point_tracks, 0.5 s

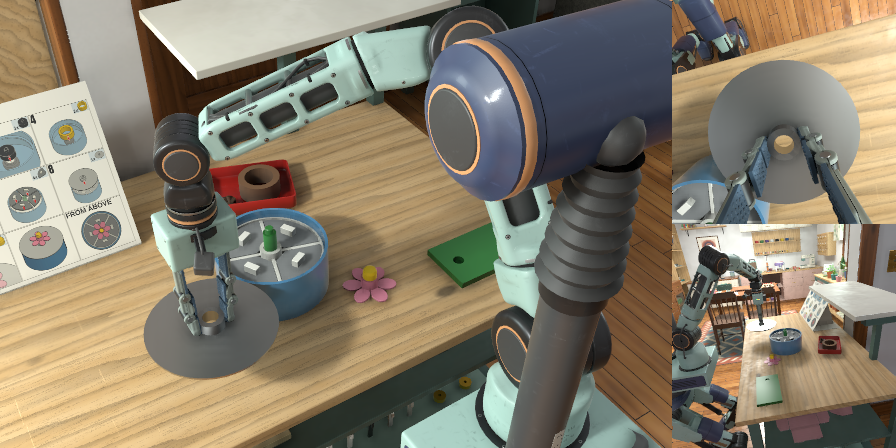R -180 126 1100, 1 77 64, -85 34 -39, 38. Camera 932, -1 -76 -64
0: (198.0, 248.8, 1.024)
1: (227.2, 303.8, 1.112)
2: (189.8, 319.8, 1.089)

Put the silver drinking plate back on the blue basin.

0: (229.5, 182.2, 1.074)
1: (243.8, 244.7, 1.154)
2: (231.7, 249.5, 1.146)
